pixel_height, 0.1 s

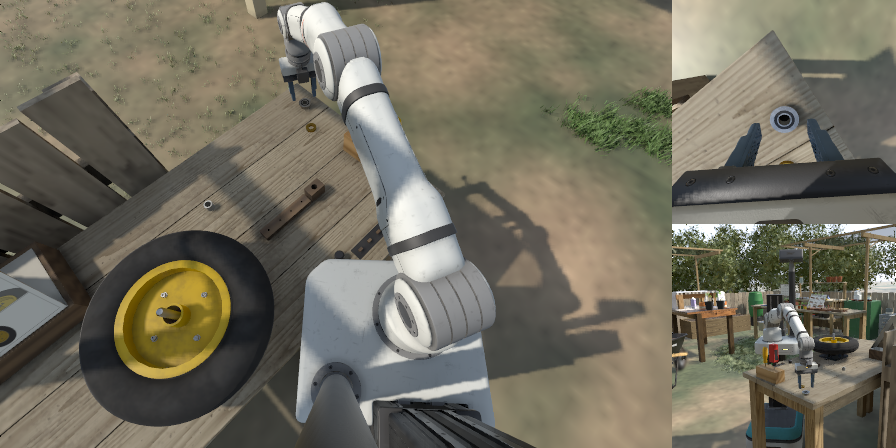R -104 687 761, 1 100 0, 96 -1 26, 56. Base. Head 2 66. Camera 736, 0 91 41, 100 0 0

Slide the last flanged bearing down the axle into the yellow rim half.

R304097031500499501500 B500500500
